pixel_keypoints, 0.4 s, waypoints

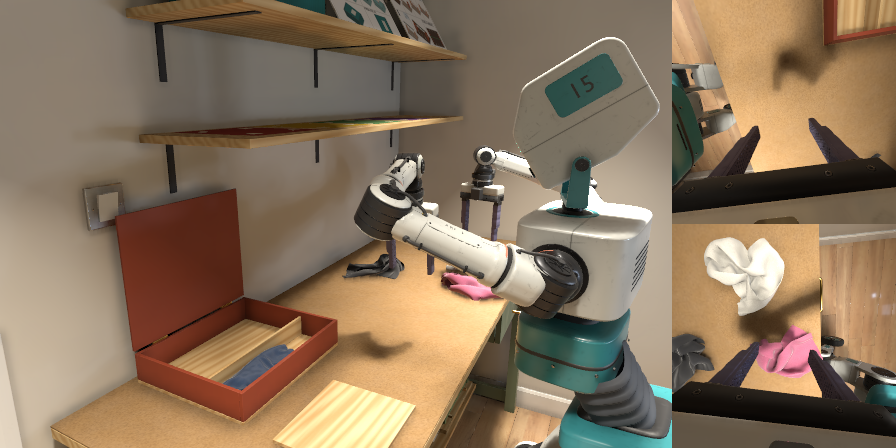R 470 35 1586, 1 97 24, 73 16 -67, 91. L 191 105 1221, 8 93 36, -86 -11 49, 90. Base. Camera 596, -1 -97 -25

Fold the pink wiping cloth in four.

R645473506632521508655531502 L573495500 B500500500
